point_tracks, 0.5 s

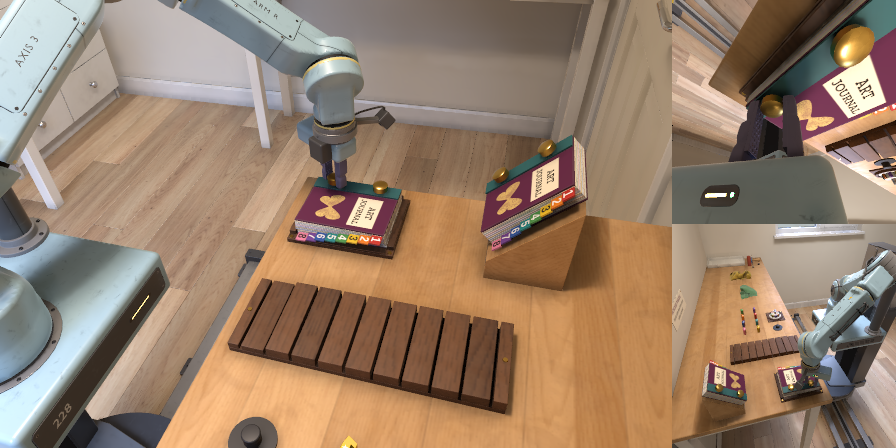R 5 -76 919, 6 74 67, 66 48 -59, 23. Base. Camera 611, -6 -75 -66
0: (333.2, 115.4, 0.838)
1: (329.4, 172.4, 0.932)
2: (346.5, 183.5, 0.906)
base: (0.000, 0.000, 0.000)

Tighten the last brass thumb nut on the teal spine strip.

0: (326.7, 117.1, 0.838)
1: (333.5, 175.8, 0.925)
2: (329.7, 182.9, 0.912)
